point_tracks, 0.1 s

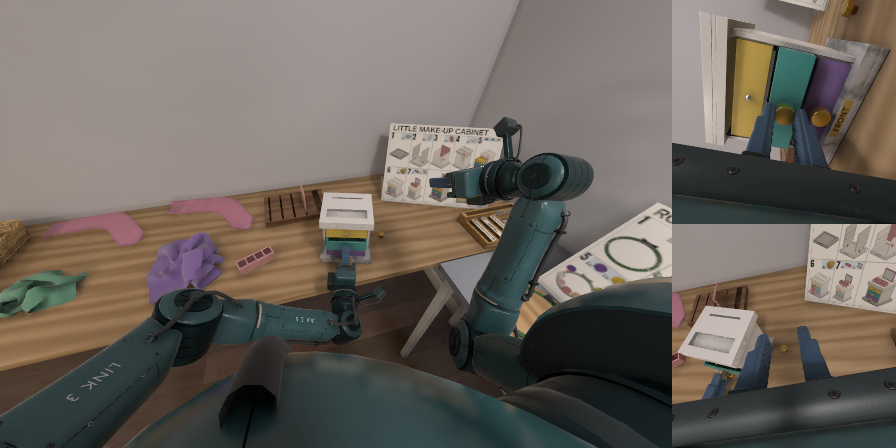R 240 -97 506, -28 -16 95, 94 -23 24, 29. L 27 83 642, 4 -69 72, -1 72 69, 20. Base. Head -15 44. Camera 588, 0 -72 -69
0: (491.1, 178.6, 0.393)
1: (432.0, 182.1, 0.500)
2: (450.0, 178.1, 0.512)
10: (344.0, 289.9, 0.556)
11: (344.3, 256.2, 0.656)
12: (344.9, 247.3, 0.628)
base: (0.000, 0.000, 0.000)
head: (-0.261, 0.768)

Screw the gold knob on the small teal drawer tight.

0: (491.0, 178.6, 0.393)
1: (431.9, 182.1, 0.500)
2: (449.9, 178.1, 0.512)
10: (343.6, 290.2, 0.557)
11: (342.5, 257.8, 0.662)
12: (346.1, 246.0, 0.624)
head: (-0.259, 0.768)
